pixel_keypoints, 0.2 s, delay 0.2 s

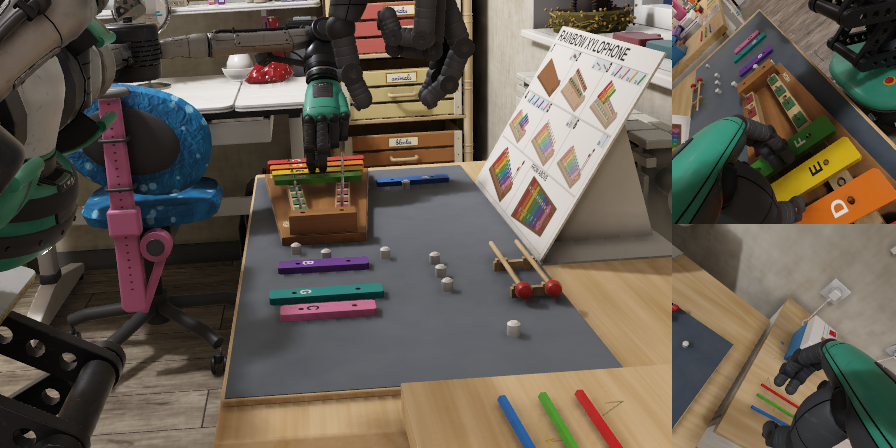R 46 -103 680, 5 95 29, 100 -6 3, 36, tips 15 21 124, 24 73 125, 6 72 125, -10 40 66, -21 39 60. L -32 -105 1487, 3 96 29, -3 -29 96, 35, tips 15 -22 124, 24 -72 125, 6 -72 125, -10 -43 56, -22 -41 51. Camera 403, -5 -95 -29

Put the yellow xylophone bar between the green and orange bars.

R553100500t500501500i500499500m500500500r500500500l500500500 L478295499480395500481406497t500504501i499500500m500501500r500500503l500501503
